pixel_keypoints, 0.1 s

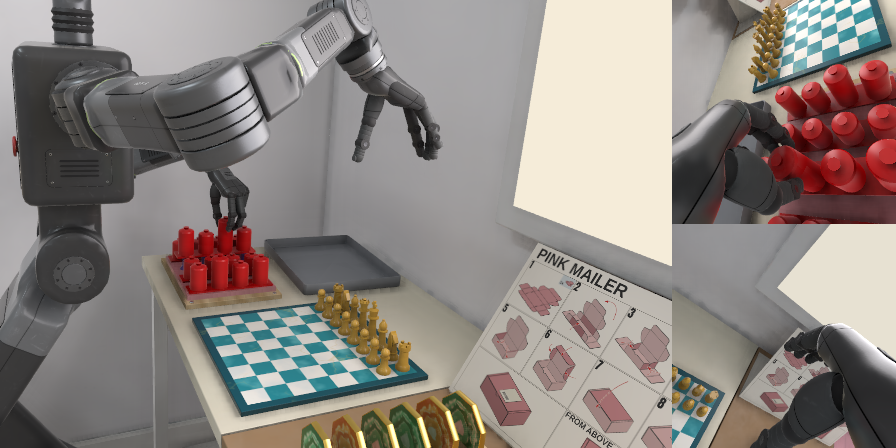R 88 -113 947, -3 95 31, 91 -10 41, 96, tips 15 -12 123, 21 106 124, 4 106 125, -13 107 122, -28 104 102. L -271 0 1468, -7 97 24, -77 -21 60, 28, tips 15 -26 124, 23 -69 125, 5 -69 125, -9 -40 58, -21 -40 53. Base. Camera 565, 7 -96 -28

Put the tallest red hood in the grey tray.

R559276500t500500500 L392401492385472489395476495t503470489i498515496m500514495r500499499l500500499 B500500500
